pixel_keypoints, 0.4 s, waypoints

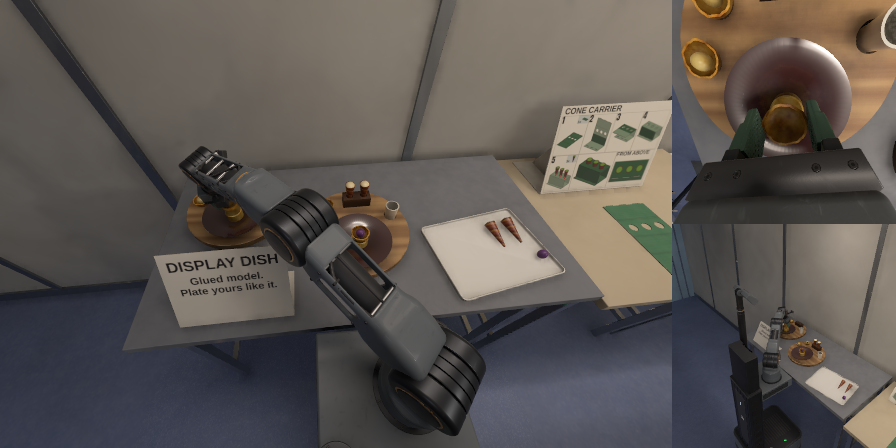R -324 -70 756, -8 33 94, 97 -19 15, 52. Base. Head -4 52. Camera 650, 0 -62 -79

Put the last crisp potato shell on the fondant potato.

R380442523384472520404467519 B500500500
